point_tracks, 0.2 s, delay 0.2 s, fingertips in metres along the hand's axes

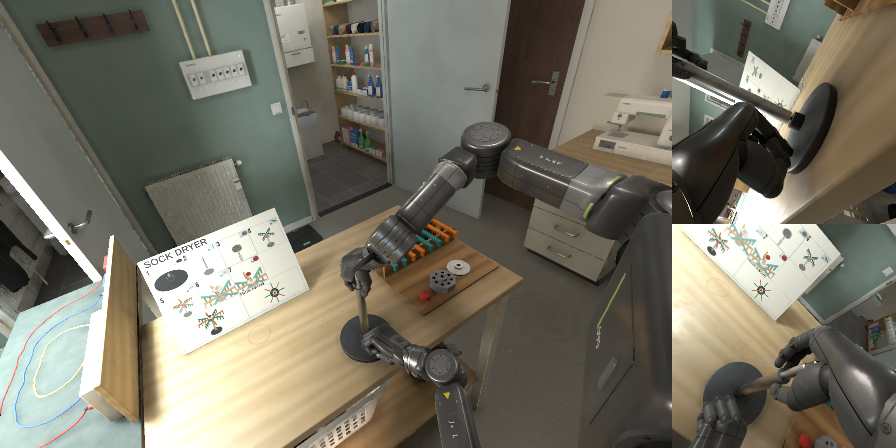R 56 157 751, 14 81 56, -64 -35 68, 20, tips 15 29 125, 24 65 125, 6 64 125, -11 43 56, -22 41 51. L 90 331 808, -53 57 62, 44 82 -37, 0, tips 21 -44 80, 17 -47 124, 6 -43 75, -10 -40 66, -22 -38 60. Base. Camera 758, -15 -82 -56
0: (352.6, 249.7, 0.684)
1: (363.8, 291.4, 0.738)
2: (352.5, 283.3, 0.765)
3 thumb: (0.015, 0.029, 0.125)
4 index: (0.024, 0.065, 0.125)
5 middle: (0.006, 0.064, 0.125)
6 ring: (-0.011, 0.043, 0.056)
7 little: (-0.022, 0.041, 0.051)
10: (399.4, 333.0, 0.734)
11: (370.9, 352.7, 0.804)
12: (367.3, 345.3, 0.812)
13 thumb: (0.021, -0.044, 0.080)
14 index: (0.017, -0.047, 0.124)
15 middle: (0.006, -0.043, 0.075)
16 ring: (-0.010, -0.040, 0.066)
17 little: (-0.022, -0.038, 0.060)
base: (0.000, 0.000, 0.000)

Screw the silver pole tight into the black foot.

0: (353.0, 249.4, 0.685)
1: (367.6, 286.3, 0.749)
2: (349.5, 287.5, 0.755)
3 thumb: (0.014, 0.026, 0.124)
4 index: (0.024, 0.066, 0.125)
5 middle: (0.006, 0.066, 0.125)
6 ring: (-0.011, 0.041, 0.058)
7 little: (-0.022, 0.040, 0.053)
10: (399.4, 335.3, 0.739)
11: (371.7, 355.5, 0.809)
12: (368.0, 348.2, 0.817)
13 thumb: (0.021, -0.045, 0.080)
14 index: (0.020, -0.035, 0.119)
15 middle: (0.006, -0.043, 0.076)
